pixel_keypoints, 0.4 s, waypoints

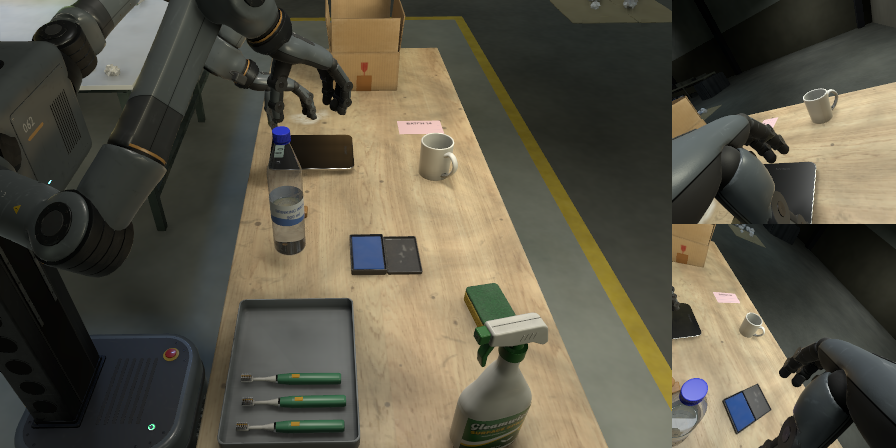R -48 -187 831, -1 76 65, 85 -33 41, 78, tips 17 -1 123, 28 93 124, 6 94 125, -17 94 121. L -99 -240 1220, 29 82 50, -84 46 -27, 78, tips 16 1 124, 28 -93 125, 6 -94 125, -17 -93 121. Camera 1581, 0 -77 -64

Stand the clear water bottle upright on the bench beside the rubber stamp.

R472206471445334472503310476t500500500i500500500m500500500r500500500 L439271500438359499476331501t500500500i500500500m500500500r500500500
